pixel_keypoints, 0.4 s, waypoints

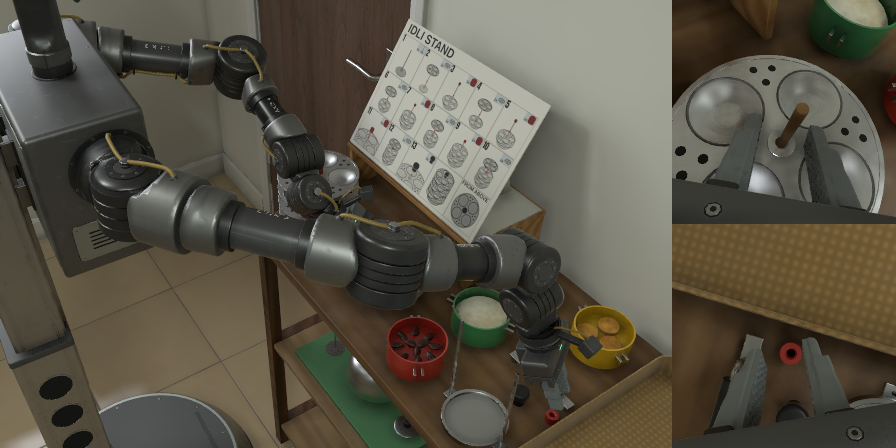R 372 283 1244, 35 82 46, -47 58 -67, 30. L 101 74 1497, 74 62 26, -27 63 -73, 34. Base. Camera 1962, 0 -76 -65

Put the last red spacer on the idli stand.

R700702527719763525710795526 L505500502546569501552542501 B500500500
